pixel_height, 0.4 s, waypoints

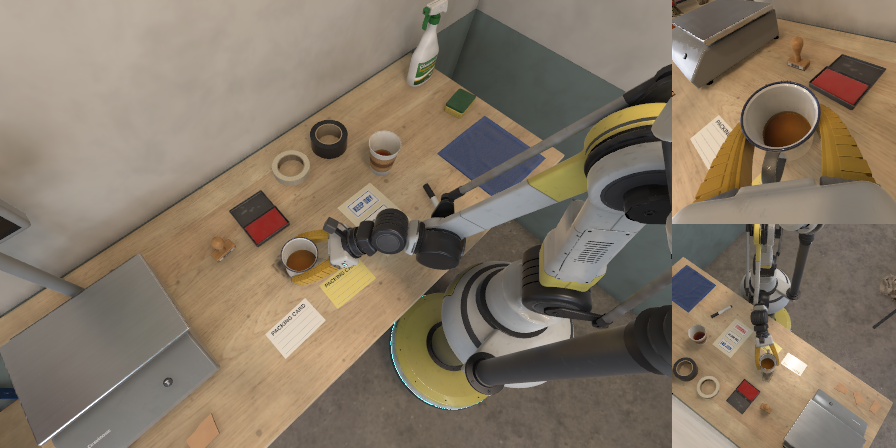R -99 782 296, -80 60 -3, -3 0 100, 79. Camera 842, 0 89 45, 100 0 0

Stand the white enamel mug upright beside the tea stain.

R294266035500499499490
